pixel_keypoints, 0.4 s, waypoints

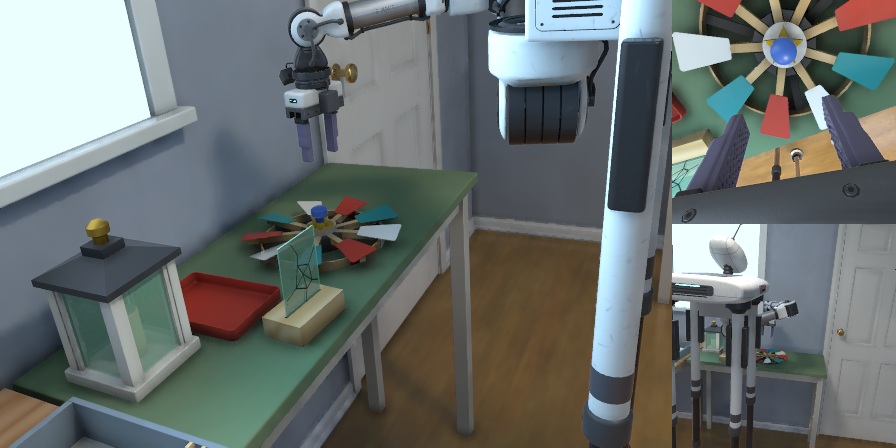R -30 -139 1219, 10 92 39, 63 -36 69, 60. Base. Camera 565, -11 -91 -40

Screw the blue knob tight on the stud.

R479283487475389485499370489 B500500500
